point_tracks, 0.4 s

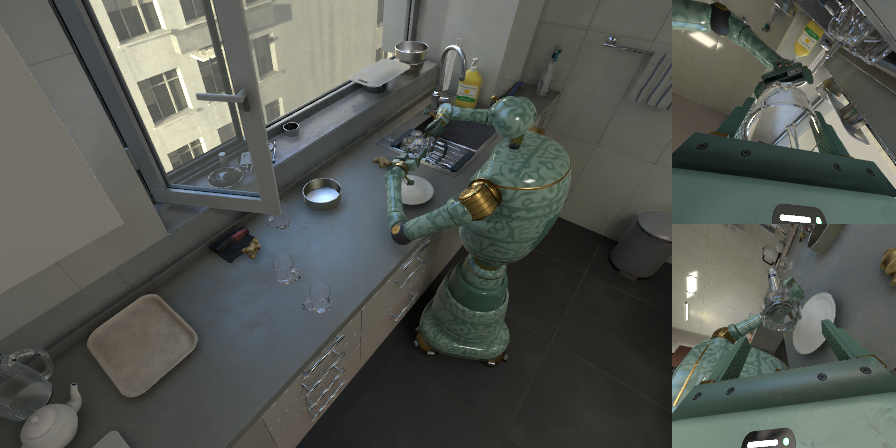R 440 -413 1754, -56 71 -43, -40 22 89, 100. L 373 -341 1706, 57 -69 44, -71 -16 68, 77. Base. Camera 1137, -3 -71 -71
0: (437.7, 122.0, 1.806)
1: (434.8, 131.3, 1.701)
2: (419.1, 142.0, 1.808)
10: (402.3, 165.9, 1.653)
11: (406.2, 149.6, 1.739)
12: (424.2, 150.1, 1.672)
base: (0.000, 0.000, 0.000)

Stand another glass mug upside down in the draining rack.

0: (437.2, 122.7, 1.803)
1: (434.3, 132.0, 1.698)
2: (418.6, 142.7, 1.804)
10: (403.0, 165.4, 1.656)
11: (407.6, 149.1, 1.738)
12: (423.8, 149.5, 1.678)
